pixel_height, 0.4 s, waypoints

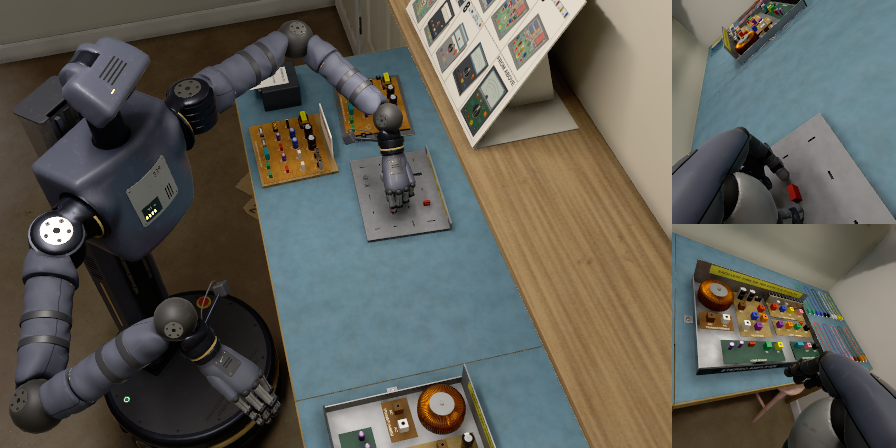R -232 1262 653, 0 100 0, 87 0 -50, 96, tips 15 -12 123, 21 106 124, 4 106 125, -13 107 122, -28 104 102. L 61 1452 1268, 0 100 -1, -18 1 98, 16, tips 15 -25 125, 15 -68 125, 6 -44 74, -10 -41 66, -22 -39 59. Base. Camera 1486, -4 77 64, 100 6 0

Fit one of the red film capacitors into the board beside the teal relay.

R247392224 L391204027500501500492t500495500i500503500m500500500r500500499l500500499 B500500500
